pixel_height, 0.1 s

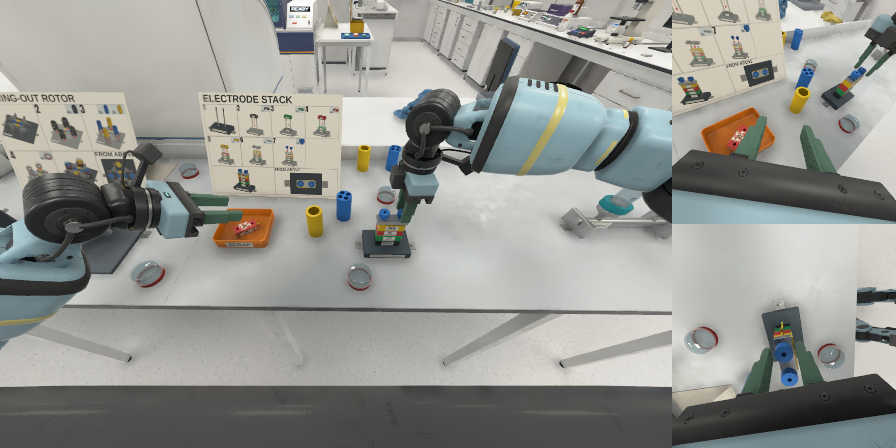R 155 364 359, 0 100 -1, 2 -1 -100, 33. L -218 320 323, 59 57 57, 70 0 -72, 48. Base. Head 0 49. Camera 500, 0 75 66, 100 0 0

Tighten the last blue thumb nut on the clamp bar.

R408203157504491502537 L227207180
